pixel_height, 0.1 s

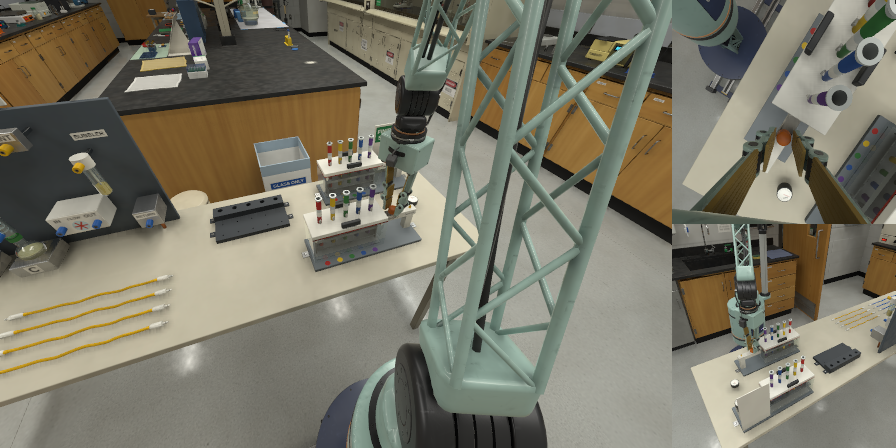R 188 550 630, 0 100 0, -69 0 73, 33. Base. Camera 682, 0 71 70, 100 0 0

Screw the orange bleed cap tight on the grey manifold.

R392204132500460500500 B500500500
